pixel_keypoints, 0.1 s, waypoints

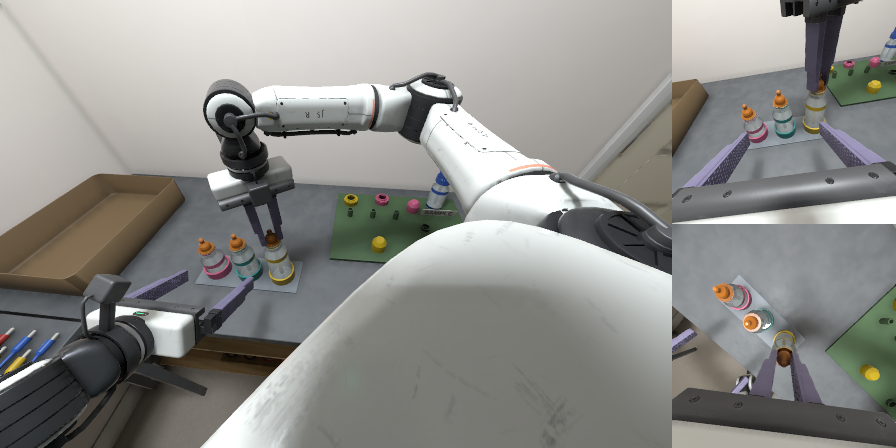R -143 26 488, 0 70 72, 86 -36 35, 25. L -240 113 443, 10 -18 98, 99 8 -8, 128. Base. Head -47 45. Camera 528, 0 -70 -71

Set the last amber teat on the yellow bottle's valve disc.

R420451499421524494447509506 L327636501 B500500500 E501500
